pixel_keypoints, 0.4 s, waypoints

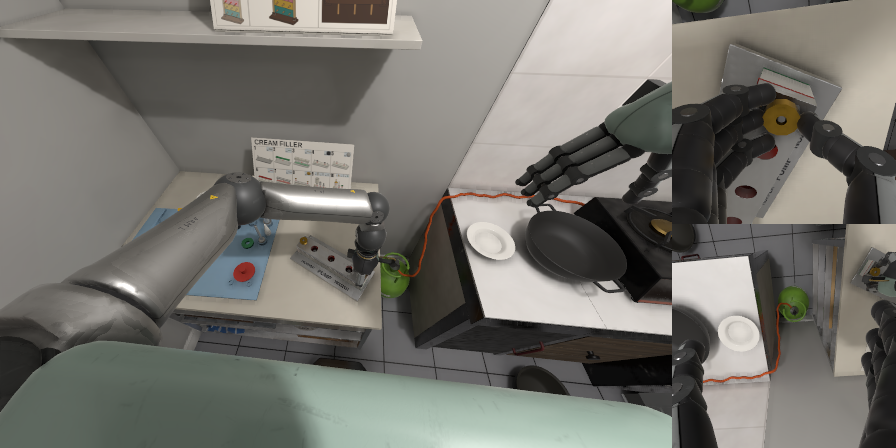R 376 -50 340, 0 60 80, -99 -8 6, 126, tips 0 -75 145, 23 74 147, 0 74 147, -23 74 147. L 85 167 746, 0 60 80, -28 76 -58, 24, tips 0 20 144, 23 -15 145, 0 -22 147, -23 -14 145. Base. Camera 1604, 0 -60 -80

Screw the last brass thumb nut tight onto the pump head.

R841332502t500500500i500500500m500500500r500500500 L528546501520575514528571488t500490497i500503499m500511498r500503499 B500500500
